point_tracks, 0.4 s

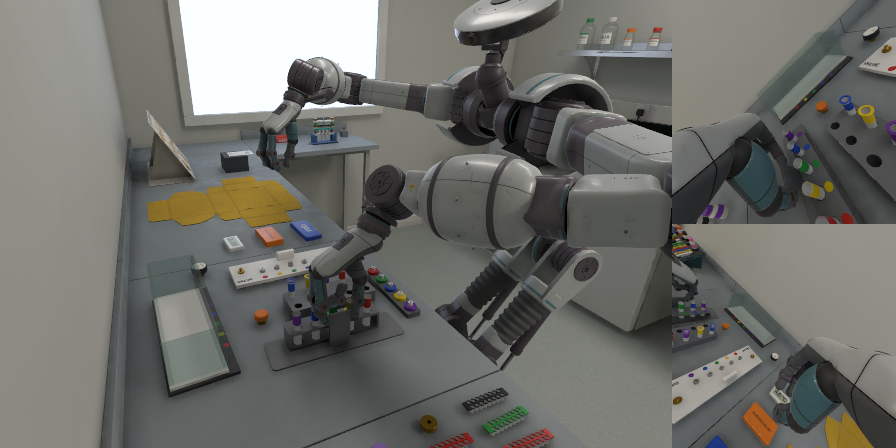R -156 -173 1137, -1 92 40, -72 27 -64, 20, tips 21 38 153, 34 78 154, 9 79 154. L 5 171 771, 7 97 25, 92 -16 37, 22, tips 22 -27 153, 23 -85 154, 9 -54 90. Base. Camera 544, 1 -92 -40
0: (277.8, 118.5, 1.089)
1: (285.5, 160.6, 1.150)
2: (274.0, 163.1, 1.124)
3: (0.021, 0.038, 0.153)
4: (0.034, 0.078, 0.154)
5: (0.009, 0.079, 0.154)
10: (333.5, 252.7, 0.741)
11: (347.7, 309.4, 0.779)
12: (327.5, 314.7, 0.763)
13: (0.022, -0.027, 0.153)
14: (0.023, -0.085, 0.154)
15: (0.009, -0.054, 0.090)
base: (0.000, 0.000, 0.000)

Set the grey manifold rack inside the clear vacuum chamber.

0: (277.8, 118.5, 1.089)
1: (285.5, 160.5, 1.150)
2: (274.0, 163.0, 1.124)
5: (0.009, 0.079, 0.155)
10: (334.2, 248.1, 0.733)
11: (344.0, 305.7, 0.772)
12: (331.3, 309.0, 0.762)
13: (0.026, -0.069, 0.139)
14: (0.030, -0.044, 0.138)
15: (0.009, -0.054, 0.084)
